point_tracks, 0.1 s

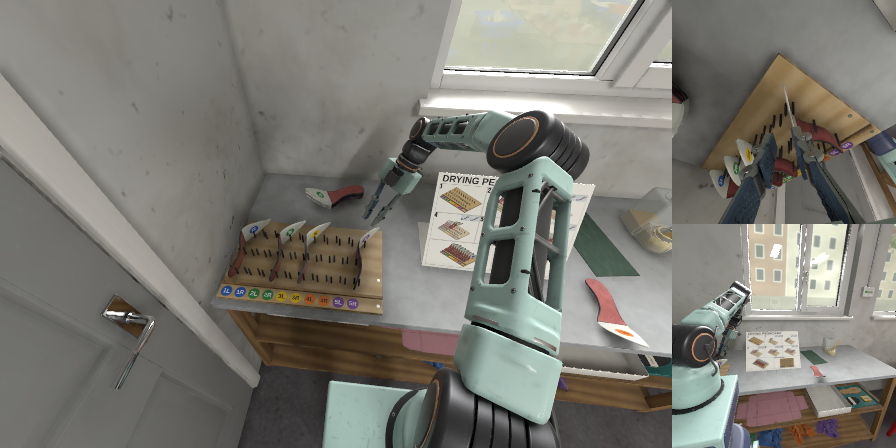R 113 -23 851, -43 74 52, 68 64 -36, 24. Base. Head 6 49. Camera 763, 0 -66 -75
0: (392.4, 184.0, 0.789)
1: (366.5, 211.1, 0.859)
2: (376.8, 220.0, 0.843)
base: (0.000, 0.000, 0.000)
head: (0.101, 0.852)

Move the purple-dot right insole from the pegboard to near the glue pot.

0: (395.4, 185.2, 0.791)
1: (369.2, 212.2, 0.860)
2: (379.5, 221.2, 0.844)
head: (0.098, 0.850)
